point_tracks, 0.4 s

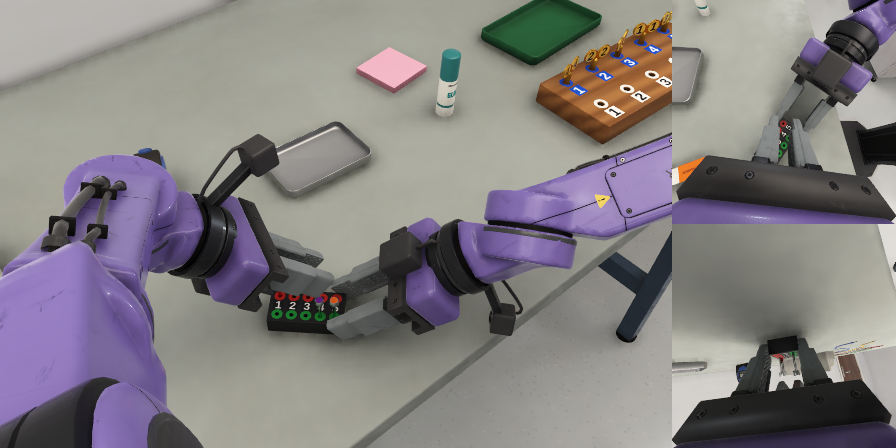R 10 86 664, -75 39 53, -8 74 -66, 39. L -24 48 629, 66 26 70, 40 68 -62, 17. Camera 574, -2 -67 -74
0: (442.6, 264.9, 0.600)
1: (347.0, 283.1, 0.683)
2: (342.8, 330.2, 0.644)
10: (213.3, 242.3, 0.545)
11: (317.4, 285.8, 0.618)
12: (303.2, 258.3, 0.641)

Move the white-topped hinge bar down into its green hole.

0: (441.9, 264.6, 0.601)
1: (346.2, 286.5, 0.681)
2: (342.7, 325.7, 0.648)
10: (210.6, 242.6, 0.561)
11: (312.5, 284.9, 0.634)
12: (298.8, 258.1, 0.657)
